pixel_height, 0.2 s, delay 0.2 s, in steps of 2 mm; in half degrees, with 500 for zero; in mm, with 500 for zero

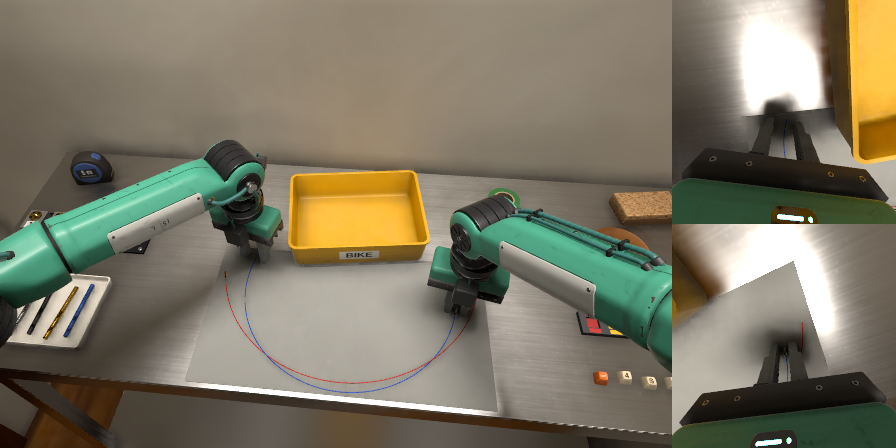R 191 689 396, 0 100 0, 95 0 -31, 14. L -157 689 510, 0 100 1, 92 0 -38, 30. Camera 1553, -1 77 64, 100 1 0

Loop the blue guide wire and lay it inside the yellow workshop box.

R456307431499500500501 L255252431500500500500
